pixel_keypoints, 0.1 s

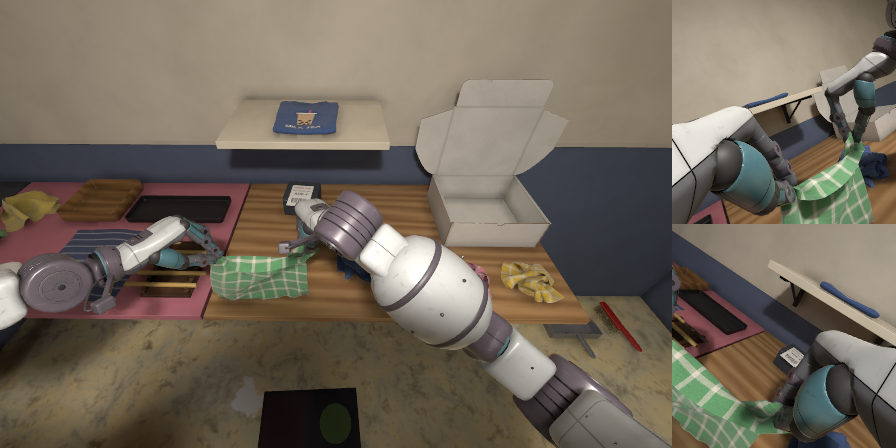R -66 46 699, -15 60 79, -27 -79 55, 0, tips 20 48 154, 31 62 155, 5 61 154. L -272 66 659, 50 35 79, -35 92 -19, 0, tips 21 -49 154, 31 -64 155, 6 -61 154. Base. Head 0 43. Camera 1505, 0 -73 -68

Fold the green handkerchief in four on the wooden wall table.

R475479500t503516495i499489496m501496498 L322517503372553502377535505t502484494i498513495m500504498 B500500500 E499500
